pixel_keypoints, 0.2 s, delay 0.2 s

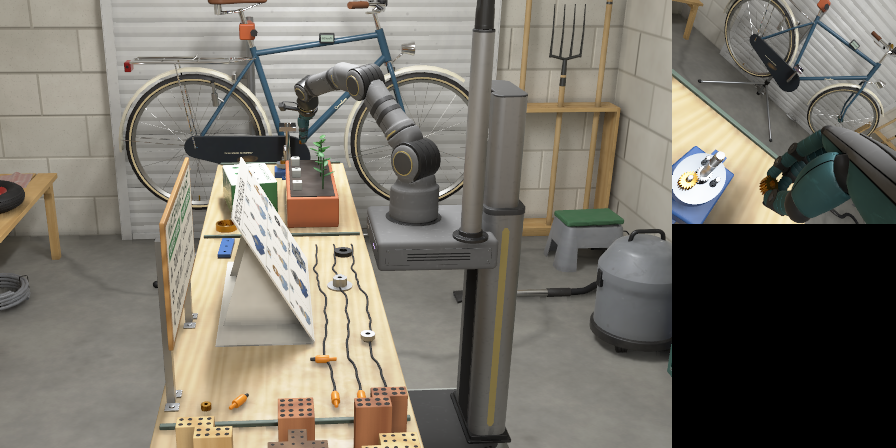R -107 -274 2629, -6 94 35, 4 -35 94, 6, tips 11 27 104, 20 48 106, 5 44 104. Base. Camera 766, 0 -94 -34

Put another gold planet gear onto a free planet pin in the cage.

R463336504461391506462389502t502508498i499493498m500500500 B500500500
